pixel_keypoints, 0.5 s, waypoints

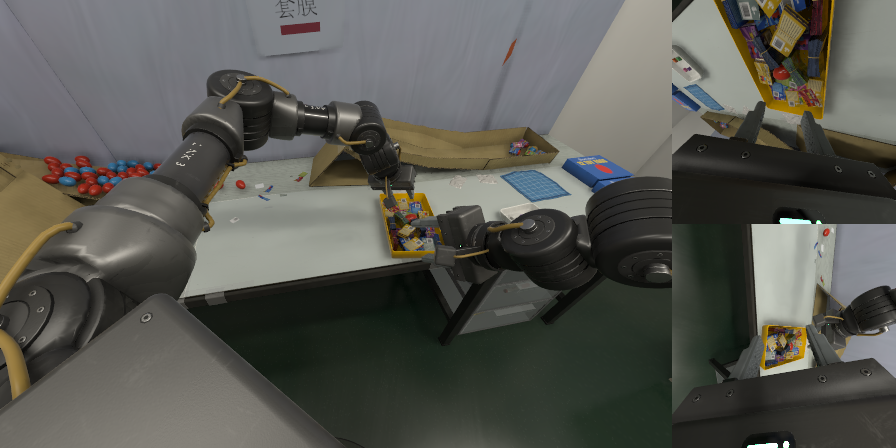R 167 32 508, -39 1 92, -33 -94 -13, 60. L 185 -85 770, 44 33 84, -87 -6 48, 51. Camera 594, 0 -72 -69

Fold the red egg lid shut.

R643529500 L550419476547451482576450475
